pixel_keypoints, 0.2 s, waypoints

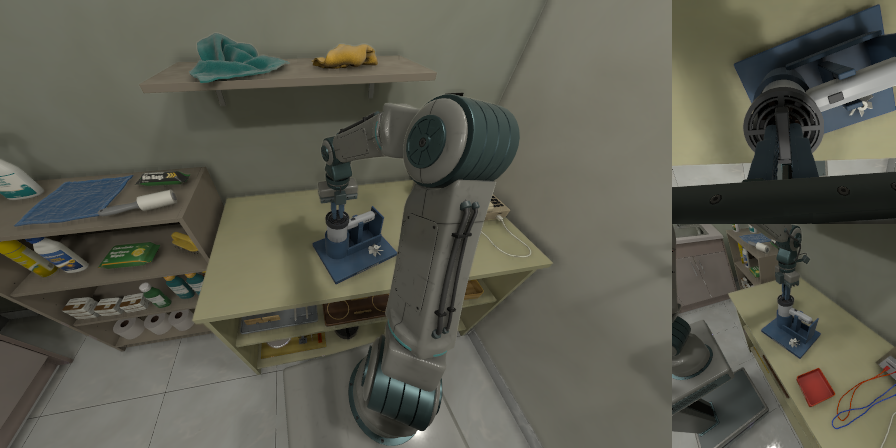R 5 -32 735, 0 71 71, 98 -15 15, 11. Camera 1522, 0 -71 -70

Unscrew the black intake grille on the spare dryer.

R501438498494485497507482500
